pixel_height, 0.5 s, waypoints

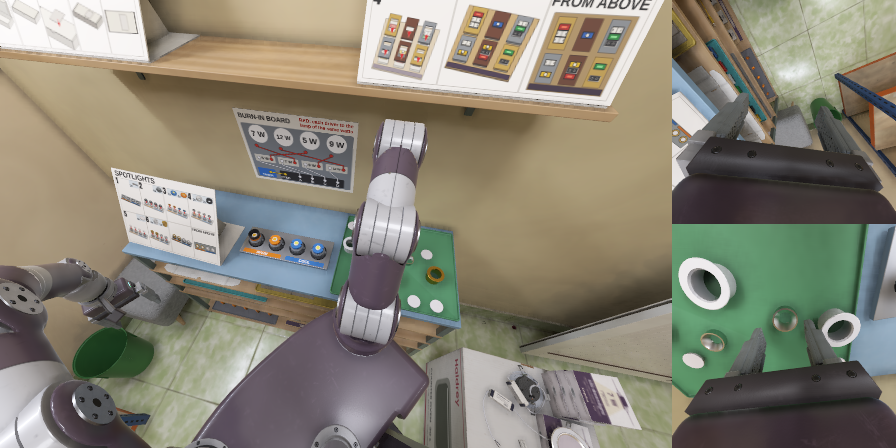R 134 745 451, -1 100 -1, -97 0 23, 55. L -569 688 211, 0 100 0, -74 0 -67, 94. Base. Head -42 53. Camera 817, 0 80 60, 100 0 0

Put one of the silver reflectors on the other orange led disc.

R369254023500500500500 L136309130500500500500 B500500500 E501500
